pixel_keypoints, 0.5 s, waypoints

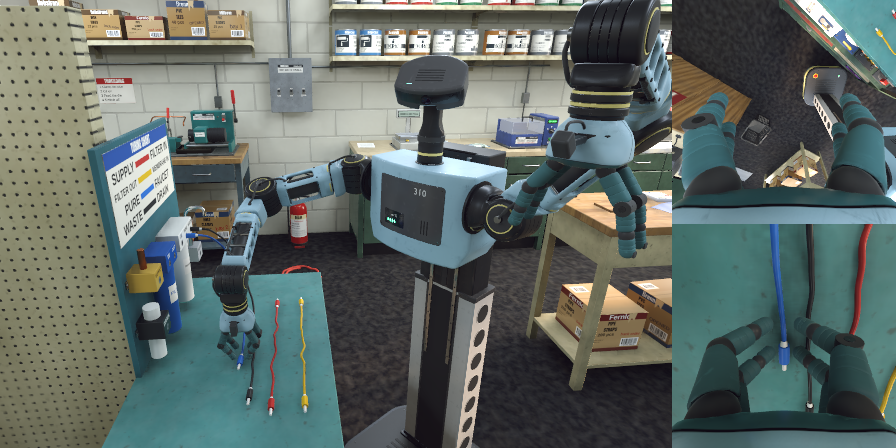R -244 325 1106, 0 89 46, 100 -1 2, 20, tips 19 -19 131, 19 18 131, -19 18 131, -19 -18 131. L 296 3 532, 0 93 36, -65 -27 71, 112, tips 19 66 131, 19 -66 131, -19 -66 131, -19 66 131. Base. Camera 724, 0 -93 -36

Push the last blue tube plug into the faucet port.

R401635505400689504412689504t500505500i500496500m500497500r500503500 L754356502 B500500500
